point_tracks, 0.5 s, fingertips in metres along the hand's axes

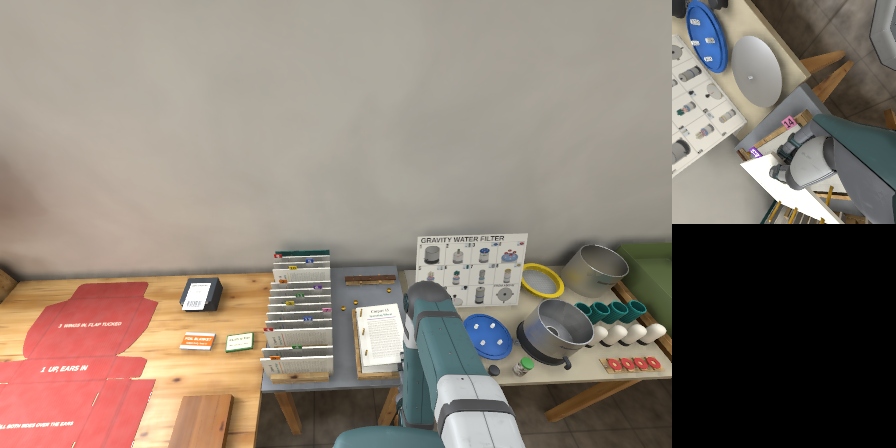R 207 414 917, -9 -82 57, 15 56 82, 1, tips 15 38 124, 21 54 126, 4 54 125. Base. Camera 1028, 0 -72 -70
0: (410.7, 401.4, 0.848)
1: (401.8, 355.8, 0.908)
2: (401.6, 357.1, 0.926)
3 thumb: (0.015, 0.038, 0.124)
4 index: (0.021, 0.054, 0.126)
5 middle: (0.004, 0.054, 0.125)
base: (0.000, 0.000, 0.000)

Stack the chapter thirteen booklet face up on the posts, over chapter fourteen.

0: (412.8, 407.9, 0.825)
1: (401.4, 363.2, 0.911)
2: (401.4, 368.1, 0.930)
3 thumb: (0.016, 0.034, 0.125)
4 index: (0.020, 0.058, 0.126)
5 middle: (0.004, 0.059, 0.125)
